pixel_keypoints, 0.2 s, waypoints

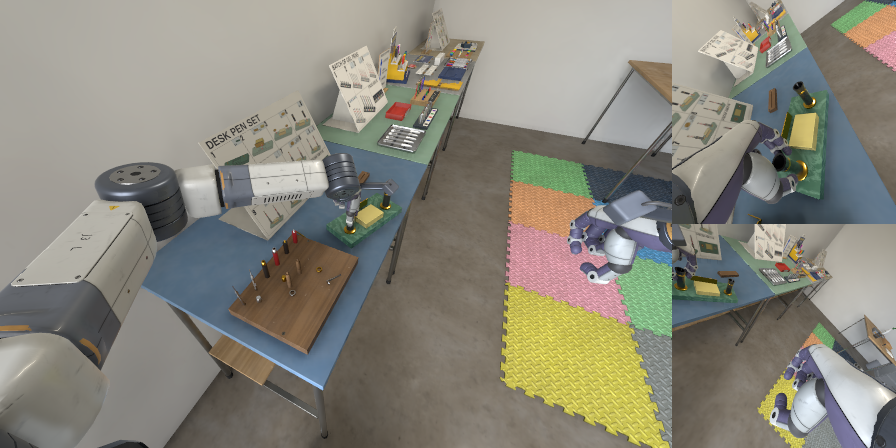R 380 61 427, -1 72 69, 20 -68 71, 11, tips 18 28 107, 18 66 108, 6 43 74, -10 40 66, -21 39 59. L 41 -20 737, 1 73 69, -18 68 -71, 27, tips 15 -26 124, 23 -68 125, 7 -68 125, -10 -40 66, -21 -39 59. Head 12 44. Camera 1351, 0 -72 -69

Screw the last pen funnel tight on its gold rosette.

R798468500745571496735543504t500500500i500500500m500500500r500500500l501500500 L517432502518497499511478505t500499500i500500500m500500500r500500500l500501500 E501500
